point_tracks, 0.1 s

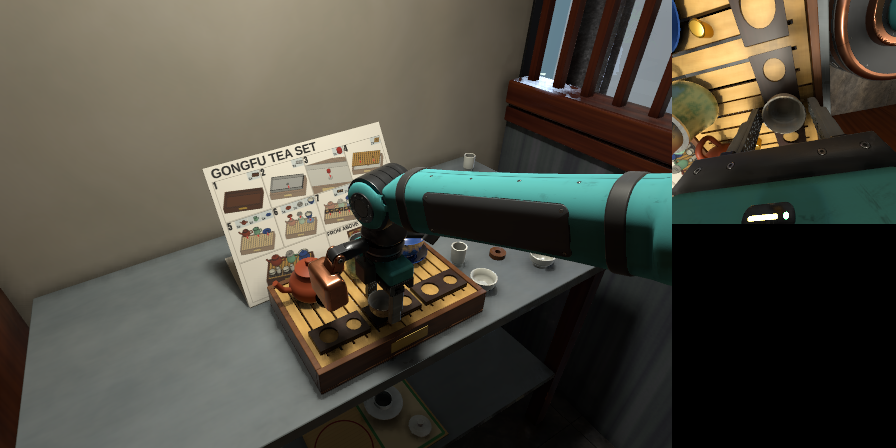R 84 142 739, 6 82 57, 48 48 -74, 64. Camera 1425, -6 -82 -57
0: (381.7, 249.8, 0.670)
1: (368.8, 288.1, 0.770)
2: (395.1, 317.1, 0.708)

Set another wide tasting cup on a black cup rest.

0: (389.2, 232.2, 0.657)
1: (374.6, 273.7, 0.756)
2: (403.2, 301.4, 0.695)
